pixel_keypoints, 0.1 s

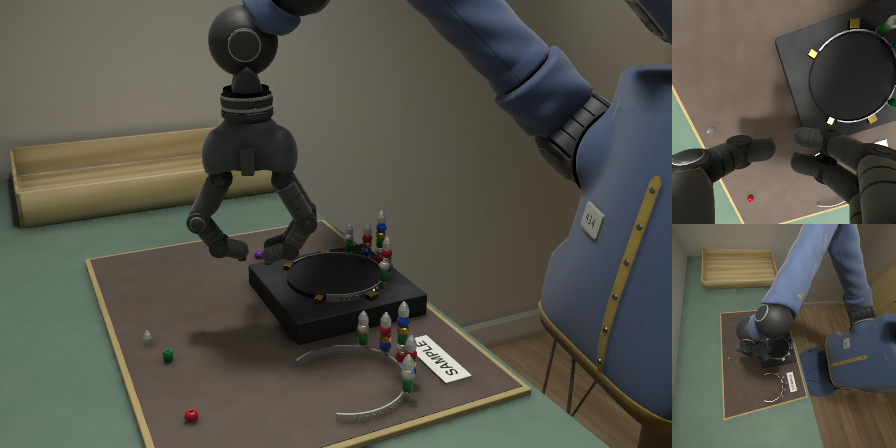R -100 41 882, 1 93 37, 100 -3 4, 17, tips 0 -20 159, 15 19 160, -15 18 160. Base. Camera 1262, 0 -93 -37

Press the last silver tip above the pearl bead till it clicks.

R373437492364576491394574494t500500500i500500500m500500500 B500500500
